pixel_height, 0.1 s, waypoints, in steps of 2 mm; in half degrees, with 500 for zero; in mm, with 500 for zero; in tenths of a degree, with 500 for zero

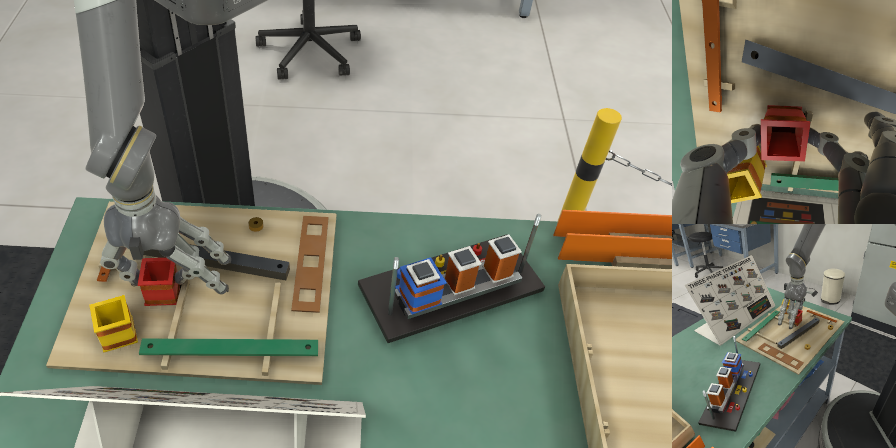R -290 935 714, 0 100 0, 100 0 5, 49, tips 0 -37 175, 30 109 168, 0 35 178, -30 107 170. Base. Camera 1795, 1 75 66, 100 -1 0

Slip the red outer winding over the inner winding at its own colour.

R157255455500501500486t500530489i500491506m500454481r500491505 B500500500
